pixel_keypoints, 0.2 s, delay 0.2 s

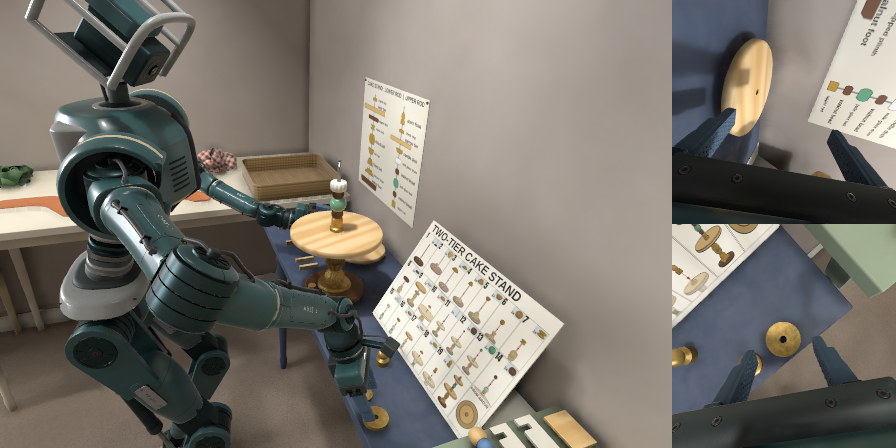R 65 337 821, 33 86 38, -14 45 -88, 66. L -18 12 1381, 97 19 13, 23 -88 -42, 110. Base. Camera 735, 4 -89 -45

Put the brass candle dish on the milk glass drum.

R521713521541754519538808522 L457493500 B500500500
